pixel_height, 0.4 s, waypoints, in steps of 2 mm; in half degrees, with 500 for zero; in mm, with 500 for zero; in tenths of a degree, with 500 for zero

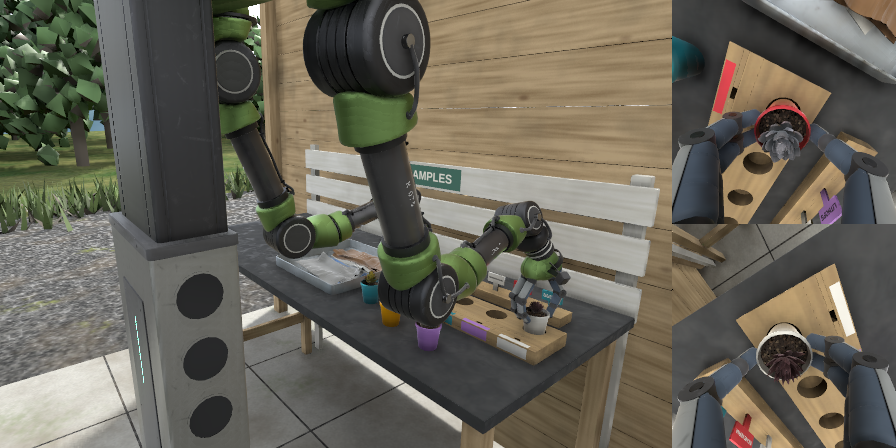R 451 447 905, 0 100 0, -97 0 -24, 49, tips 0 -34 145, 12 32 146, -12 32 147. L 219 446 1220, 0 100 0, 55 0 84, 48, tips 0 33 145, 12 -33 146, -12 -33 146. Base. Camera 1320, 0 25 97, 100 1 0

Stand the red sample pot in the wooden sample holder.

R535316432500500500485t500506499i500494499m500494499 L410268432500500500485t500494499i500505499m500505499 B500500500
